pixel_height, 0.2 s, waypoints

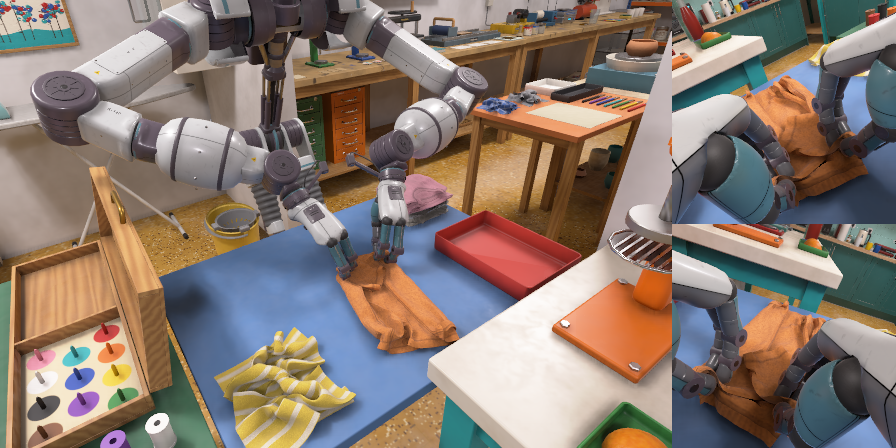R -8 563 757, 29 96 1, 43 -12 -89, 2, tips 23 53 147, 30 73 151, 6 79 152. L 76 562 800, -23 96 -18, -24 12 96, 3, tips 24 -51 148, 30 -71 151, 6 -79 152. Base. Camera 585, -2 51 86, 100 5 0

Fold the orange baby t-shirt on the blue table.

R344265020500500500498t502514494i499488496m500492498 L378252022500500500497t501484494i500512496m501508498 B500500500
